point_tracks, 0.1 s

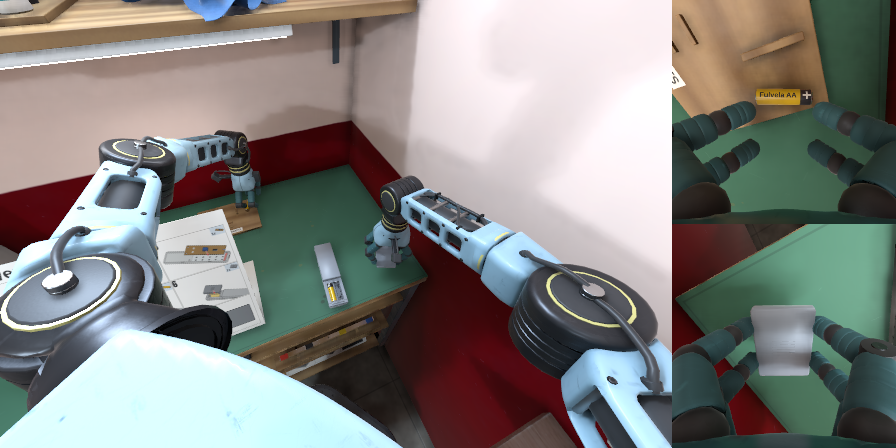R 132 83 663, 0 63 78, -100 -2 2, 43, tips 18 -30 130, 19 29 131, -19 29 131, -19 -30 131. L -280 -74 831, 0 64 77, -6 -77 63, 40, tips 19 28 113, 19 -28 112, -19 -28 113, -19 28 113. Base. Head 31 50. Camera 627, 0 -63 -77
0: (392.0, 226.1, 0.570)
1: (395.9, 254.2, 0.663)
2: (372.5, 253.6, 0.664)
3: (0.018, -0.030, 0.130)
4: (0.019, 0.029, 0.131)
5: (-0.019, 0.029, 0.131)
6: (-0.019, -0.030, 0.131)
10: (241.2, 172.7, 0.738)
11: (253.1, 194.7, 0.850)
12: (250.4, 207.5, 0.811)
13: (0.019, 0.028, 0.113)
14: (0.019, -0.028, 0.112)
15: (-0.019, -0.028, 0.113)
16: (-0.019, 0.028, 0.113)
base: (0.000, 0.000, 0.000)
head: (0.548, 0.881)

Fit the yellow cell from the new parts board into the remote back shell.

0: (392.1, 226.1, 0.570)
1: (393.2, 254.1, 0.663)
2: (375.2, 253.6, 0.664)
3: (0.018, -0.002, 0.122)
4: (0.018, -0.015, 0.106)
5: (-0.020, -0.014, 0.109)
6: (-0.020, 0.014, 0.107)
10: (243.0, 176.8, 0.750)
11: (254.5, 197.9, 0.862)
12: (251.9, 210.7, 0.824)
13: (0.019, 0.029, 0.112)
14: (0.019, -0.029, 0.112)
15: (-0.019, -0.029, 0.113)
